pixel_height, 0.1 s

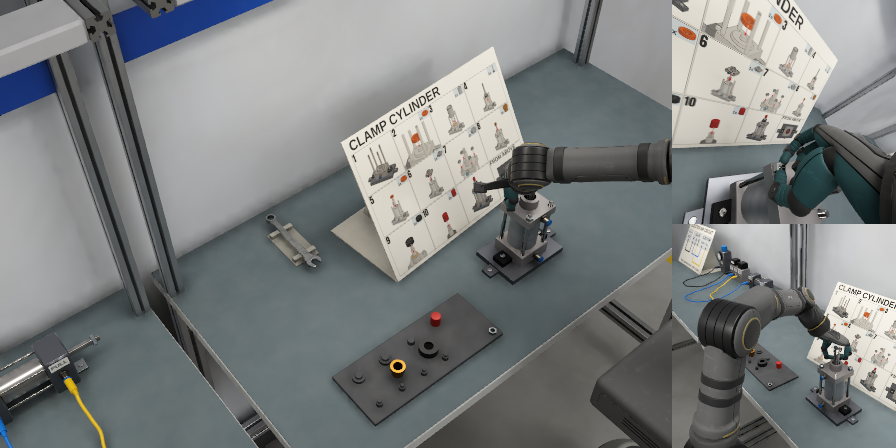R 287 1082 1073, 0 100 0, 13 0 99, 2, tips 13 29 90, 17 50 92, 6 37 61. Base. Camera 1220, -2 72 69, 100 3 0

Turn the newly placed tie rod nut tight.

R507202137500500500498t502499500i498501500m500500499 B500500500
